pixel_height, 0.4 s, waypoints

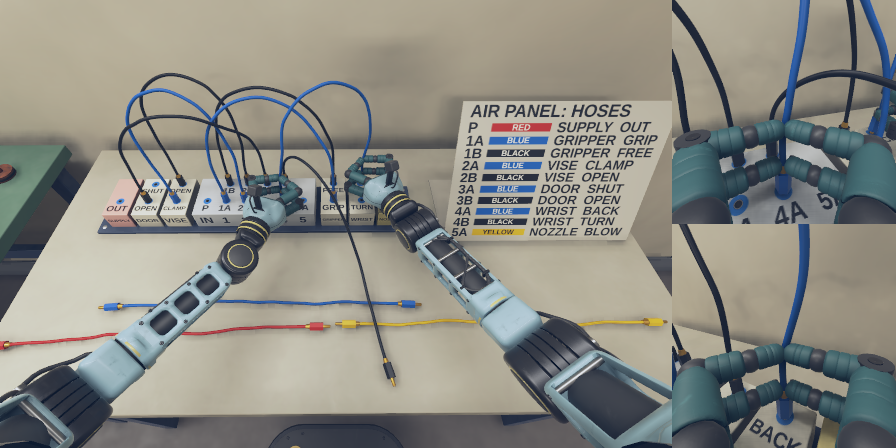R 53 530 554, -47 3 88, 88 2 47, 0, tips 19 -7 108, 19 7 108, -19 8 108, -19 -9 109. L -115 532 501, 29 3 96, 96 1 -29, 0, tips 19 7 108, 19 -7 108, -19 -9 109, -19 8 109. Base. Head 0 54. Camera 644, 0 81 58, 100 0 0

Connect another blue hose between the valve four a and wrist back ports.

R358167095500500500501t500514486i500479477m500479478r500521477 L284184094500500500500t500485485i500520478m500522476r500478476 B500500500
